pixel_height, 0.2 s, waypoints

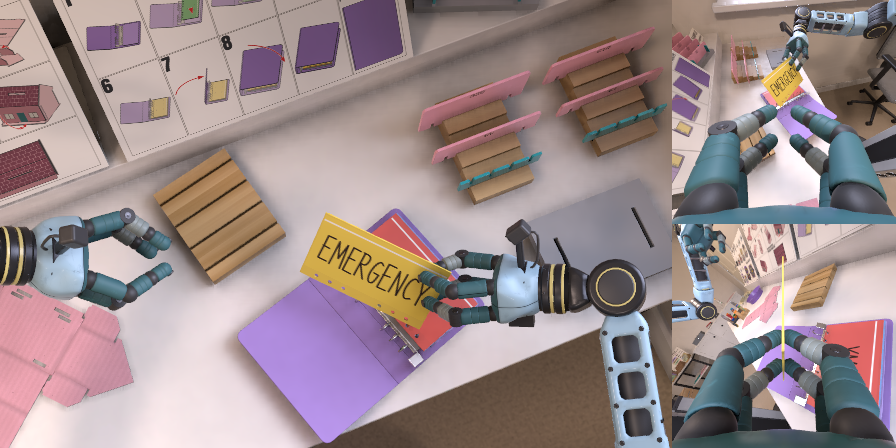R 126 1170 239, -95 31 8, 27 66 70, 0, tips 19 -7 129, 19 5 130, -19 5 130, -19 -7 130. L -194 1023 238, 84 53 9, 11 1 -99, 13, tips 18 14 131, 19 -15 131, -19 -15 131, -19 14 131. Base. Camera 1310, 1 96 26, 100 -1 0

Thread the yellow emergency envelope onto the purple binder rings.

R446293112479515508500t500520488i500468476m500470478r500532477 L140259296502497498499t500499499i500500499m500500500r500500500 B500500500
